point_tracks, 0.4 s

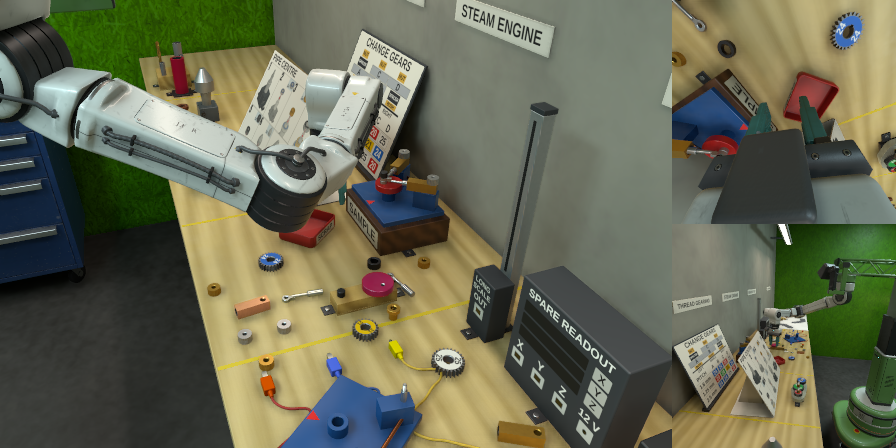R -15 -56 1131, 0 84 54, -100 2 -3, 43. Base. Camera 683, 0 -84 -54
0: (327.1, 142.0, 1.066)
1: (343.0, 195.6, 1.132)
2: (312.5, 196.2, 1.130)
base: (0.000, 0.000, 0.000)

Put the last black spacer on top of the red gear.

0: (367.1, 165.5, 1.026)
1: (381.0, 219.1, 1.093)
2: (349.8, 221.1, 1.088)
